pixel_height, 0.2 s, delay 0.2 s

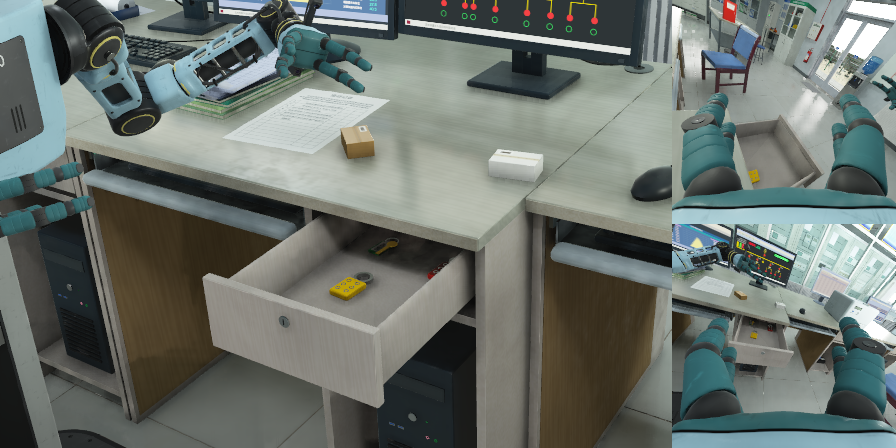R -350 443 970, 72 7 69, 67 -36 -65, 112, tips 19 -66 131, 19 66 131, -19 66 131, -19 -66 131. L -54 484 1458, 35 9 -93, -86 -37 -35, 112, tips 19 66 131, 19 -66 131, -19 -66 131, -19 66 131. Camera 841, -3 46 89, 100 7 0

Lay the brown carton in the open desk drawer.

R049192398500500500500 L327076331516477511500
